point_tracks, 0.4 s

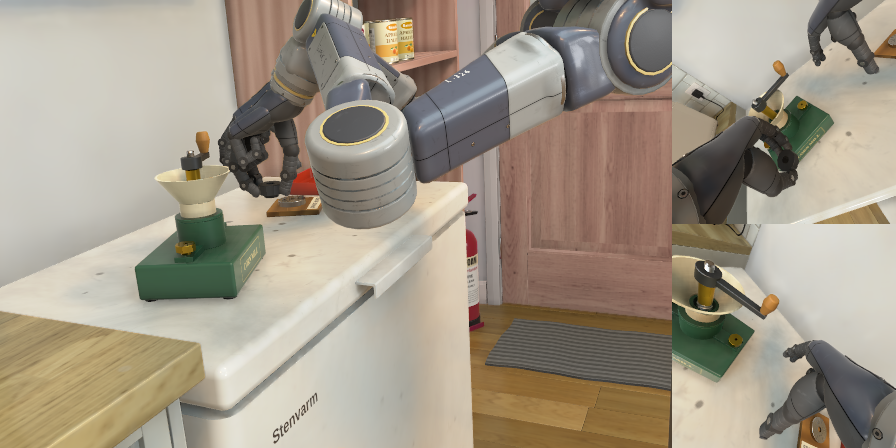R -124 -100 1208, 9 96 27, -98 4 18, 96, tips 15 -12 123, 24 105 124, 6 106 125, -10 40 66, -21 39 60. L -92 -54 1003, 8 96 27, 92 3 -40, 25, tips 15 -25 124, 24 -65 125, 6 -64 126, -10 -43 56, -22 -42 51. Base. Camera 1208, -8 -96 -27
0: (251.8, 90.2, 1.175)
1: (294.2, 160.9, 1.198)
2: (226.9, 164.6, 1.218)
3: (0.015, -0.012, 0.123)
4: (0.024, 0.105, 0.124)
5: (0.006, 0.106, 0.125)
6: (-0.010, 0.040, 0.066)
7: (-0.021, 0.039, 0.060)
10: (259.1, 96.9, 0.971)
11: (282.9, 184.5, 0.994)
12: (254.3, 184.1, 1.012)
13: (0.015, -0.025, 0.124)
14: (0.024, -0.065, 0.125)
15: (0.006, -0.064, 0.126)
16: (-0.010, -0.043, 0.056)
17: (-0.022, -0.042, 0.051)
base: (0.000, 0.000, 0.000)

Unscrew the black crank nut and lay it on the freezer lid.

0: (251.9, 90.1, 1.175)
1: (294.2, 161.0, 1.198)
2: (227.0, 164.6, 1.218)
4: (0.024, 0.106, 0.124)
5: (0.005, 0.106, 0.125)
10: (277.1, 140.6, 1.004)
11: (293.8, 224.9, 1.026)
12: (278.5, 222.5, 1.046)
13: (0.016, -0.039, 0.120)
14: (0.023, -0.059, 0.124)
15: (0.006, -0.057, 0.123)
16: (-0.011, -0.042, 0.056)
17: (-0.021, -0.041, 0.051)
